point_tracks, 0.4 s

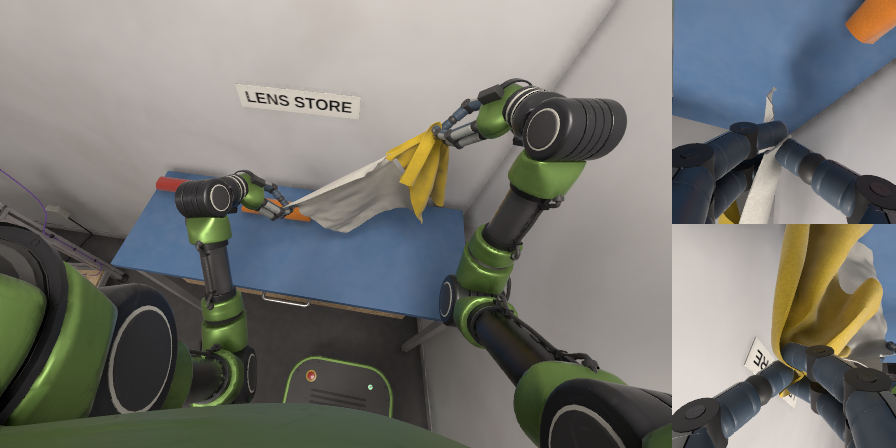R 215 -188 557, -45 -5 89, -42 89 -17, 0, tips 0 -2 144, 12 7 149, -12 8 149. L -129 -47 733, 60 26 75, -25 -83 49, 0, tips 0 3 141, 12 -6 145, -12 -8 146. Base. Camera 1710, 0 -51 -86
0: (504.4, 108.1, 0.450)
1: (446.1, 123.1, 0.559)
2: (442.5, 131.6, 0.555)
3: (0.000, -0.002, 0.144)
4: (0.012, 0.007, 0.149)
5: (-0.012, 0.008, 0.149)
10: (246.2, 188.4, 0.643)
11: (284.5, 201.8, 0.738)
12: (285.7, 208.0, 0.728)
13: (0.000, 0.003, 0.141)
14: (0.012, -0.006, 0.145)
15: (-0.012, -0.008, 0.146)
base: (0.000, 0.000, 0.000)

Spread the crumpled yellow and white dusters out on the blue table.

0: (518.8, 101.3, 0.439)
1: (457.1, 117.3, 0.548)
2: (453.3, 126.0, 0.545)
3: (0.000, 0.023, 0.126)
4: (0.012, -0.023, 0.132)
5: (-0.012, -0.022, 0.131)
10: (241.3, 191.6, 0.652)
11: (279.3, 204.7, 0.748)
12: (280.6, 210.9, 0.738)
13: (0.000, -0.017, 0.129)
14: (0.012, 0.013, 0.134)
15: (-0.012, 0.013, 0.135)
